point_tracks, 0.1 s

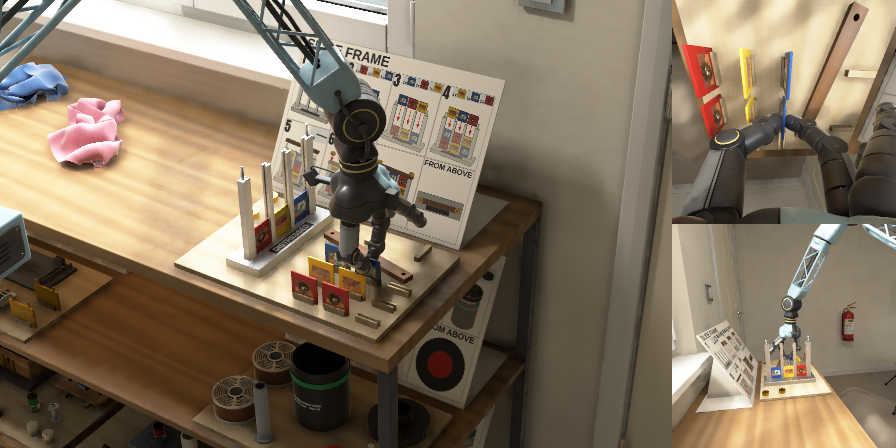R 51 56 1821, 9 80 59, 55 -53 64, 0, tips 0 -13 175, 30 119 162, 0 9 178, -30 119 162. Camera 1075, -3 -85 -53
0: (361.0, 197.4, 1.750)
1: (363.4, 261.0, 1.815)
2: (369.9, 254.1, 1.828)
3: (0.000, -0.013, 0.175)
4: (0.030, 0.119, 0.162)
5: (0.000, 0.009, 0.178)
6: (-0.030, 0.119, 0.162)

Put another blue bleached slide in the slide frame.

0: (360.0, 185.3, 1.739)
1: (362.4, 249.7, 1.804)
2: (368.7, 242.8, 1.817)
3: (0.000, -0.004, 0.172)
4: (0.030, 0.111, 0.168)
5: (0.000, -0.006, 0.171)
6: (-0.030, 0.111, 0.168)
